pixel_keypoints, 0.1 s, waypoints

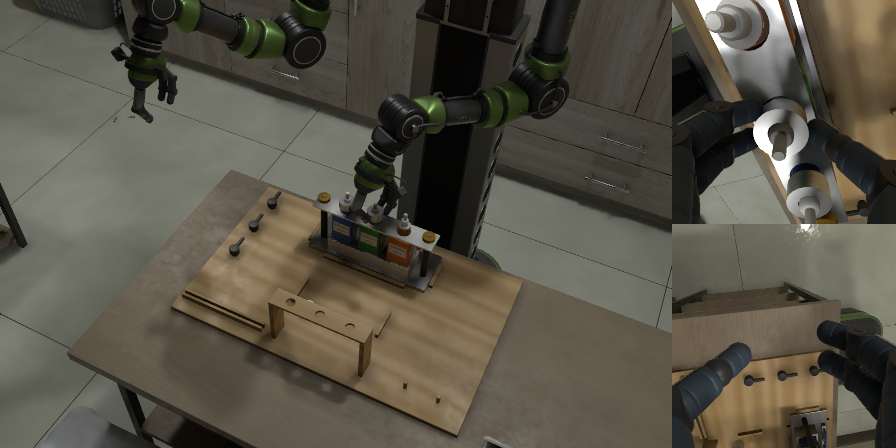R -382 -251 1572, -1 55 83, 44 -74 50, 45, tips 0 -32 146, 12 31 147, -12 31 147. L 83 -26 1572, 5 65 76, -79 48 -37, 29, tips 0 23 145, 12 -22 146, -12 -23 146. Base. Camera 1298, 1 -68 -73

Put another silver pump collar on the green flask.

R343300497333371498338329499t500499500i500501500m500501500 L538414493528483492549465494t500505500i500495500m500495500 B499500500
